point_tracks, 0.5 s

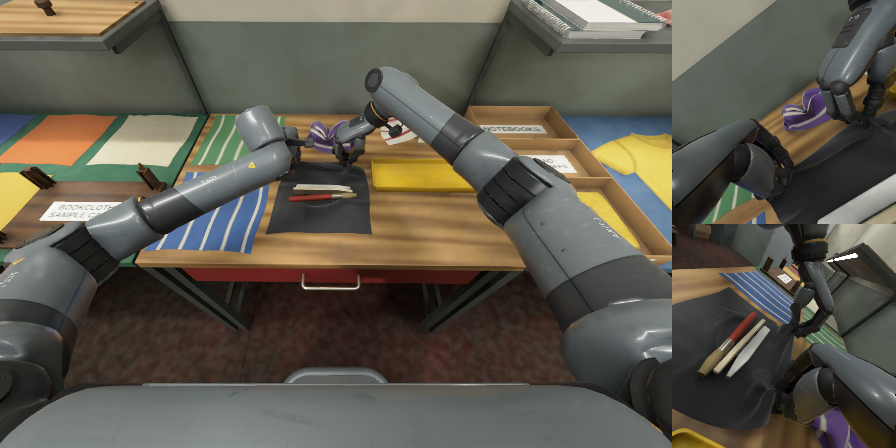R 36 -179 725, 0 58 82, -100 -7 5, 0, tips 17 44 121, 24 57 124, 6 57 124, -13 53 121. L -114 -175 700, 7 48 87, 0 87 -49, 0, tips 17 -44 121, 24 -57 124, 6 -55 124, -13 -52 121. Base. Head 0 55. Camera 1305, 0 -57 -82
0: (349.7, 122.2, 0.627)
1: (351.2, 160.4, 0.724)
2: (344.1, 160.0, 0.725)
3: (0.017, 0.044, 0.121)
4: (0.024, 0.057, 0.124)
5: (0.006, 0.057, 0.124)
6: (-0.013, 0.053, 0.121)
10: (282.7, 123.2, 0.596)
11: (293.2, 162.0, 0.695)
12: (293.8, 156.6, 0.705)
13: (0.017, -0.044, 0.121)
14: (0.024, -0.057, 0.124)
15: (0.006, -0.055, 0.124)
16: (-0.013, -0.052, 0.121)
base: (0.000, 0.000, 0.000)
head: (-0.001, 0.959)

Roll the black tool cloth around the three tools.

0: (351.7, 117.1, 0.590)
1: (351.6, 159.0, 0.686)
2: (344.6, 157.0, 0.690)
3: (0.018, 0.054, 0.116)
4: (0.023, 0.046, 0.120)
5: (0.006, 0.054, 0.122)
6: (-0.013, 0.054, 0.121)
10: (280.6, 124.8, 0.572)
11: (292.0, 163.2, 0.675)
12: (292.5, 157.2, 0.684)
13: (0.019, -0.056, 0.116)
14: (0.023, -0.047, 0.120)
15: (0.006, -0.052, 0.122)
